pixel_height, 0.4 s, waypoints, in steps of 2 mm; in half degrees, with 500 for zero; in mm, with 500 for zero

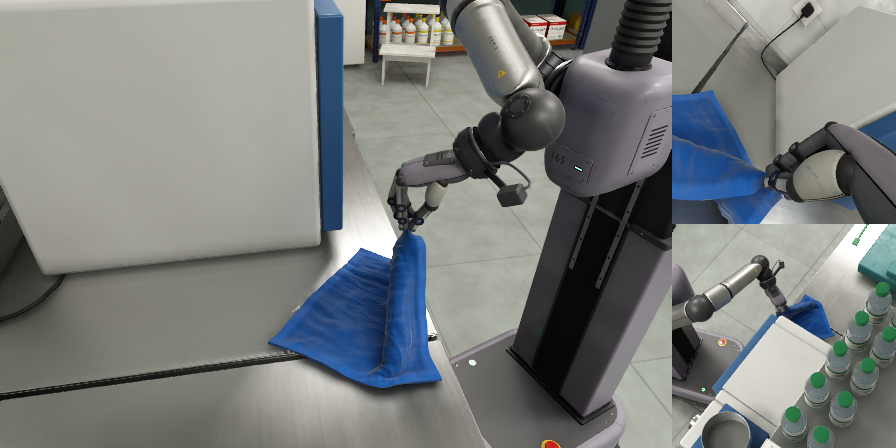R 96 405 550, -16 99 4, -95 -17 26, 0, tips 14 34 105, 17 44 106, 4 44 106, -11 39 102. Camera 1437, 0 60 80, 100 0 0

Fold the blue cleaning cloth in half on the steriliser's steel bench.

R405219517501501500500t503529484i499481491m500492496r500500500
